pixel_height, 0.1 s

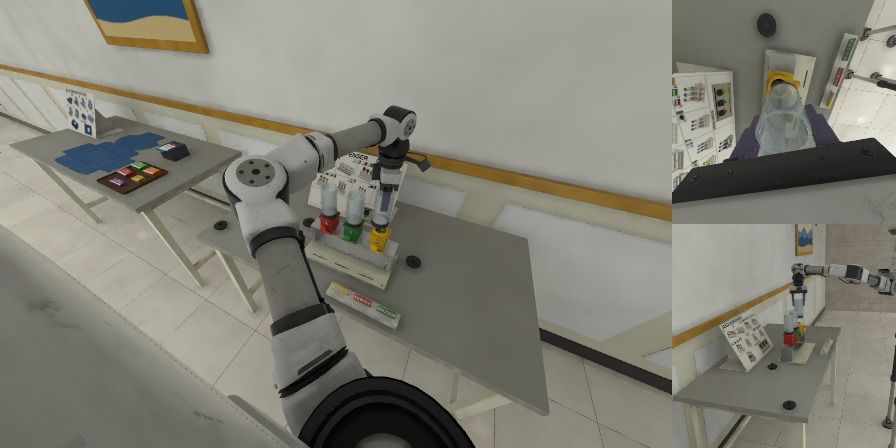R 143 412 535, 0 100 0, -11 0 -99, 57. Base. Head 27 44. Camera 721, 0 69 72, 100 0 0

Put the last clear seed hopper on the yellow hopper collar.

R385202294500485500491 B500500500
